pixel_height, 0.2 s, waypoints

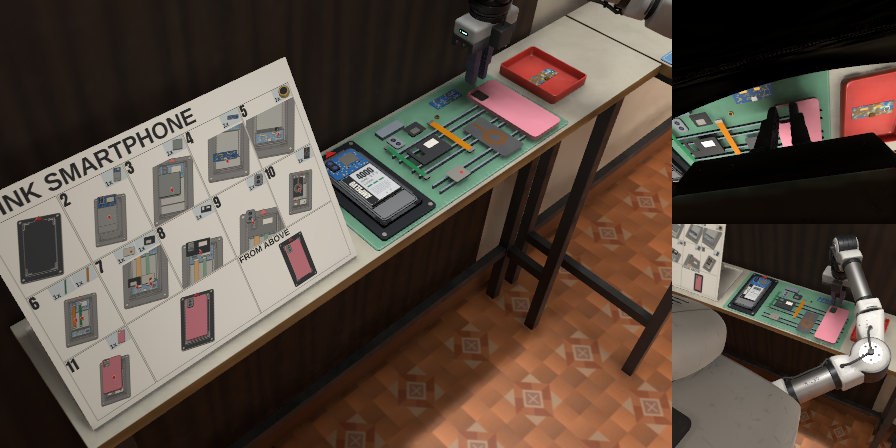R 254 735 1043, -1 100 1, 76 0 65, 16. Base. Camera 783, 0 74 68, 100 -1 0

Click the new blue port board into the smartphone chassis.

R456080042500500500500 B500500500
